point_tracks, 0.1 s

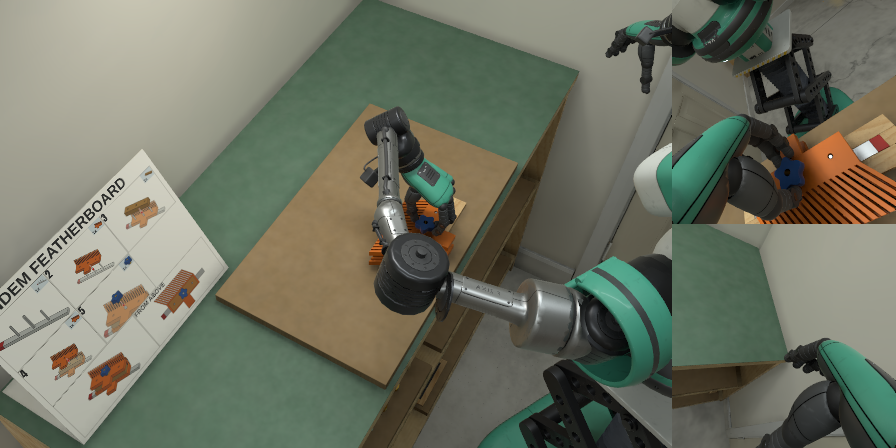R 589 -311 1529, 0 62 79, -36 -73 58, 96, tips 15 -12 123, 21 106 124, 4 106 125, -13 107 122, -28 104 102. L 174 -4 1459, 0 61 79, -88 -38 29, 29, tips 14 -23 125, 24 -71 126, 6 -65 126, -10 -43 56, -22 -42 51. Base. Camera 2109, 0 -61 -79
0: (646.9, 18.9, 1.435)
1: (644.9, 86.5, 1.496)
2: (611.4, 50.9, 1.563)
3: (0.015, -0.012, 0.123)
4: (0.021, 0.106, 0.124)
5: (0.004, 0.106, 0.125)
6: (-0.013, 0.107, 0.122)
7: (-0.028, 0.104, 0.102)
10: (432.1, 180.2, 1.363)
11: (413.8, 216.0, 1.466)
12: (437.3, 225.9, 1.451)
13: (0.014, -0.023, 0.125)
14: (0.024, -0.071, 0.126)
15: (0.006, -0.065, 0.126)
16: (-0.010, -0.043, 0.056)
17: (-0.022, -0.042, 0.051)
base: (0.000, 0.000, 0.000)

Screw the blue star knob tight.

0: (646.9, 19.0, 1.434)
1: (644.9, 86.5, 1.495)
2: (611.5, 51.0, 1.562)
10: (432.1, 181.0, 1.363)
11: (409.5, 217.6, 1.464)
12: (441.4, 225.2, 1.453)
13: (0.015, -0.015, 0.125)
14: (0.024, -0.078, 0.126)
15: (0.006, -0.078, 0.125)
16: (-0.010, -0.042, 0.058)
17: (-0.022, -0.041, 0.052)
